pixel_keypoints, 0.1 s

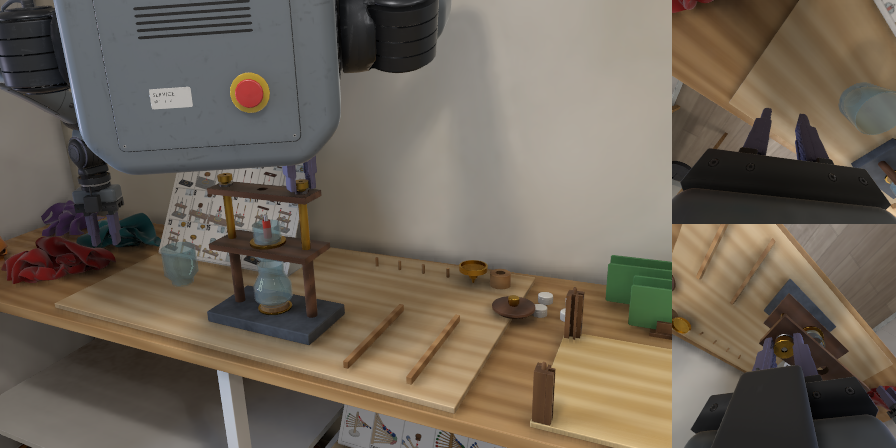R -65 -76 1157, 7 94 32, -92 19 -35, 27. L -528 35 1442, 6 94 32, 100 -6 -1, 35. Base. Camera 611, -7 -94 -33

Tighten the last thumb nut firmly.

R458340500475436491453437509 L261446500 B500500500
